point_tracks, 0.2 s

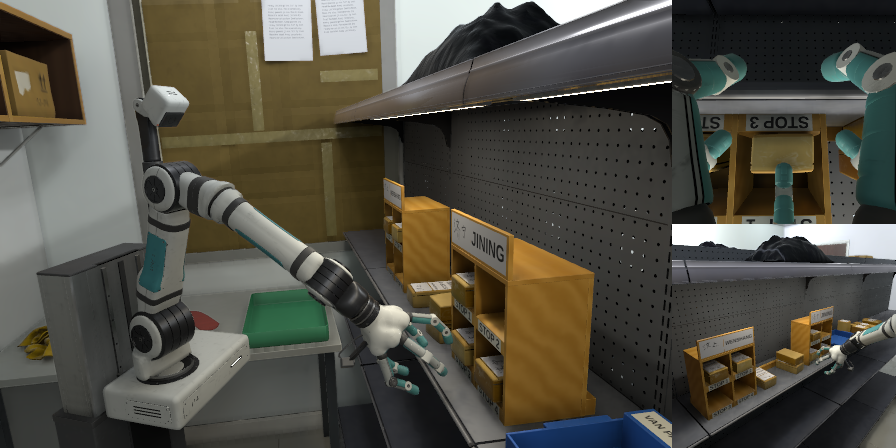R 172 268 881, 73 64 23, 47 -72 51, 102, tips 0 -57 146, 54 -18 146, 34 46 146, -36 50 147, -55 -18 146. Base. Camera 479, -6 -98 -21
0: (379.5, 324.1, 0.854)
1: (411.2, 388.8, 0.850)
2: (434.3, 334.2, 0.912)
3: (0.000, -0.057, 0.146)
4: (0.054, -0.018, 0.146)
5: (0.034, 0.046, 0.146)
6: (-0.036, 0.050, 0.147)
7: (-0.055, -0.018, 0.146)
base: (0.000, 0.000, 0.000)

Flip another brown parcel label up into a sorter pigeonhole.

0: (372.4, 311.1, 0.865)
1: (402.7, 374.2, 0.866)
2: (424.8, 321.8, 0.929)
6: (-0.034, 0.047, 0.146)
